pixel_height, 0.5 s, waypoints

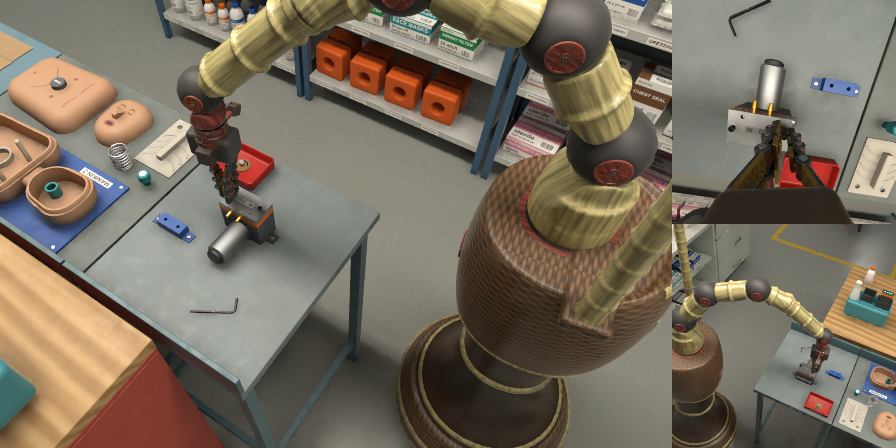R -240 902 741, -1 100 0, -94 -1 34, 8. Base. Camera 1017, 0 81 58, 100 1 0

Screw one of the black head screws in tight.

R224187114500633500498 B500500500
